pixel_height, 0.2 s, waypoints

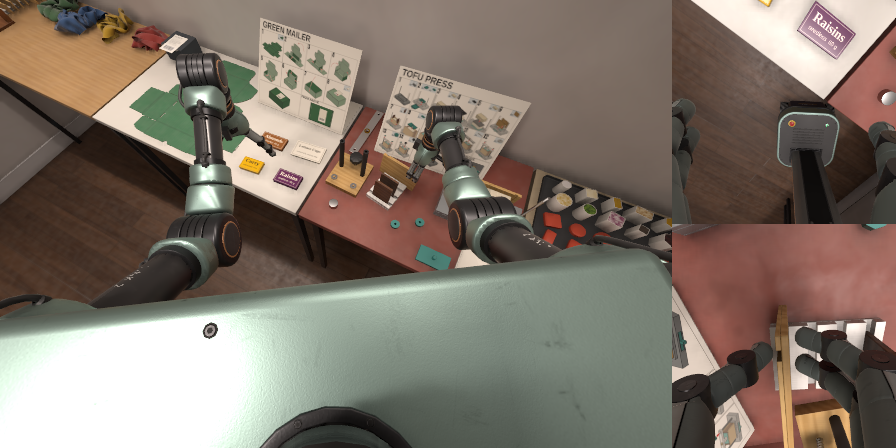R 275 726 500, 0 100 0, -63 0 -78, 16, tips 0 -17 146, 12 16 147, -12 16 147. L -253 567 451, 0 100 0, 99 0 11, 126, tips 0 75 145, 12 -74 147, -12 -74 147. Base. Camera 832, 0 92 39, 100 0 0

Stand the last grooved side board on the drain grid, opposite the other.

R416172106500500500489t500506500i500495500m500495500 L243154265 B500500500
